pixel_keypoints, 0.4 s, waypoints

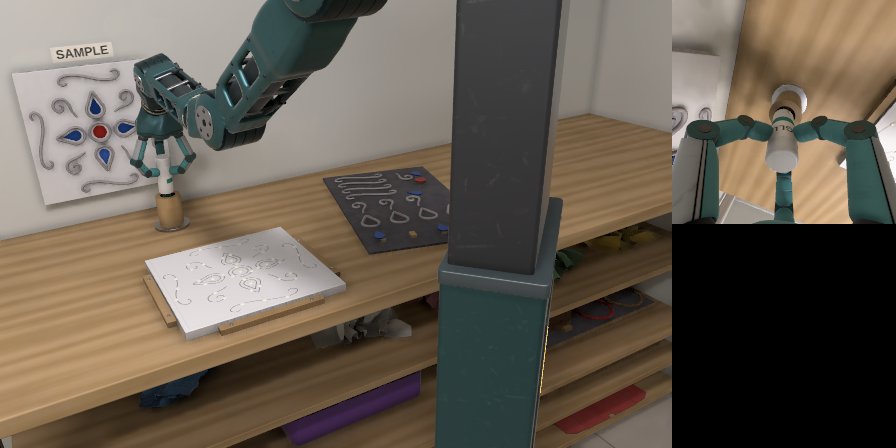R -361 -106 1290, -4 86 51, 34 49 -80, 25, tips 0 -22 136, 17 10 136, -17 10 136. Base. Camera 538, -4 -91 -41

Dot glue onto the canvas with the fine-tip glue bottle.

R324350501330425496331434505t500505498i496493497m505493496 B500500500
